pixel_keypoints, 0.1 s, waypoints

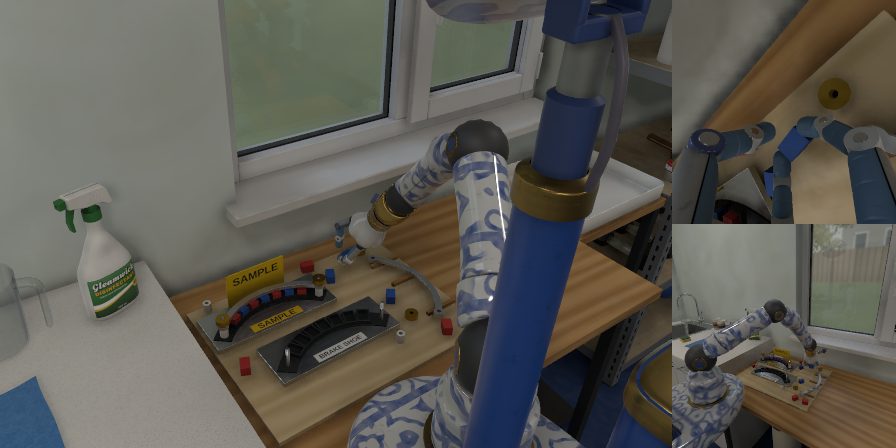R 21 62 1447, -48 47 74, 62 78 -8, 27, tips 0 -18 144, 21 10 146, -21 10 146. Base. Camera 905, 1 -83 -55

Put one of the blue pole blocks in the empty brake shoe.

R537500479504531475513545477t500500500i494499498m507499498 B500500500
